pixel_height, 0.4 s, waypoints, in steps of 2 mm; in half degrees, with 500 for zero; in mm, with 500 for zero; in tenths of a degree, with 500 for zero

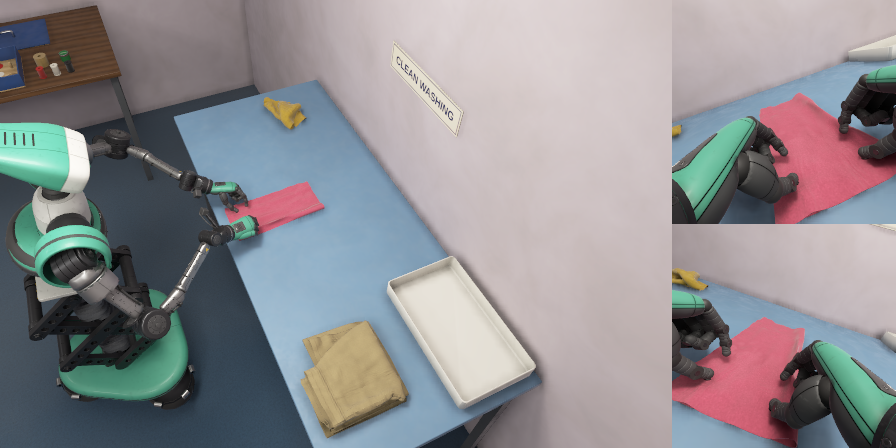R -292 1498 1207, 11 86 50, 85 -34 40, 17, tips 15 24 124, 15 69 126, 6 44 74, -10 40 66, -22 39 59. L -337 1498 1308, 46 86 -23, -85 35 -40, 15, tips 15 -27 124, 15 -69 125, 6 -44 74, -10 -40 66, -22 -39 59. Base. Camera 2320, 2 77 63, 100 -2 0

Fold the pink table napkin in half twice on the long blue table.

R244228411499500500501t500499501i500500500m500500500l500500500 L235208410500500500504t499504500i500500500m500500500r500499499l500500500 B500500500
